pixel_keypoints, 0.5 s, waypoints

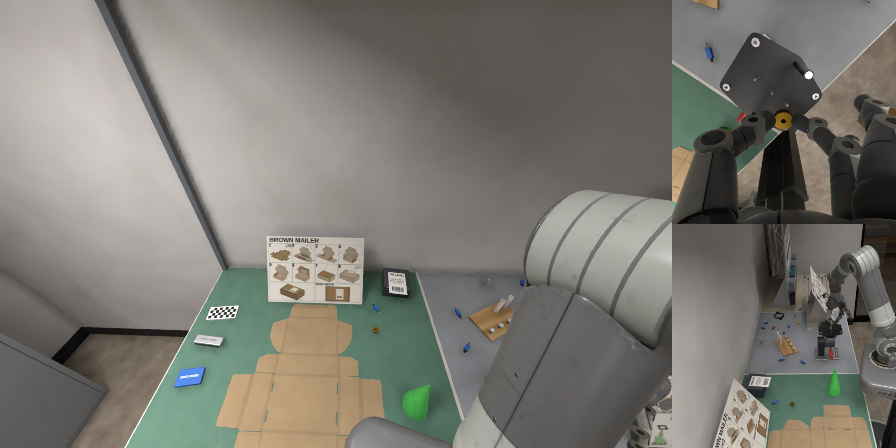R 567 387 522, 2 80 59, 59 47 -66, 19, tips 0 -23 175, 30 94 176, 0 19 177, -30 97 176. Base. Camera 903, 0 -79 -62

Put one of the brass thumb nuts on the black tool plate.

R773725524731747511744762530t500513495i500501500m500478491r500501500 B500500500
